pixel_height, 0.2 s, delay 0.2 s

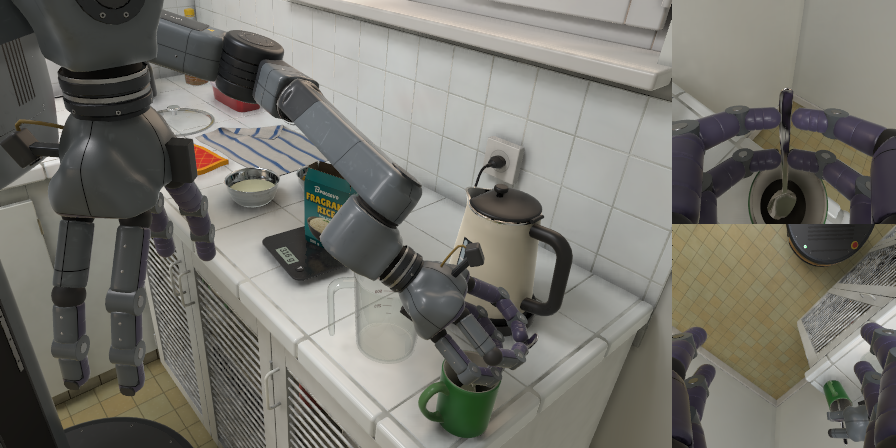R -160 312 378, 0 100 0, 12 0 99, 151, tips 22 -87 176, 22 87 176, -22 87 176, -22 -87 176. L 249 515 515, 80 52 -28, -30 -5 -95, 9, tips 22 15 156, 22 -12 156, -22 -11 156, -22 13 156. Camera 646, 1 52 85, 100 -2 0

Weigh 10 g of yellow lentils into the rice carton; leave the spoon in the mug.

R149297334t500500500i500500500m500500500r500500500 L511349142500500500531t500515502i500484500m500483500r500516500
